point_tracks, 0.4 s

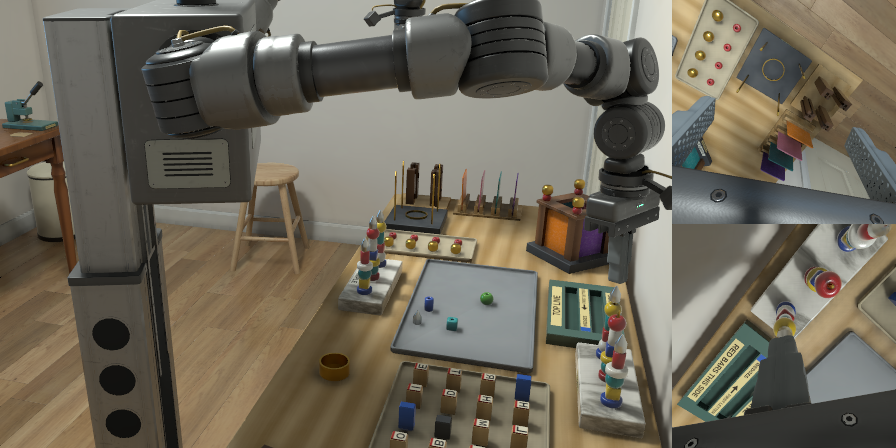R 405 71 997, 5 95 30, -80 22 -56, 0. L 156 -317 1527, 0 93 36, -6 -36 93, 110. Camera 592, 0 -93 -36
0: (623.4, 191.7, 0.960)
1: (621.2, 270.6, 1.002)
2: (613.2, 274.2, 0.991)
10: (407.7, 22.4, 1.484)
11: (401.4, 74.2, 1.588)
12: (410.5, 84.1, 1.467)

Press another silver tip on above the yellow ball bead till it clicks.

0: (621.9, 201.1, 0.964)
1: (619.7, 279.3, 1.006)
2: (611.8, 283.0, 0.995)
10: (407.6, 22.5, 1.484)
11: (401.3, 74.2, 1.588)
12: (410.5, 84.2, 1.467)
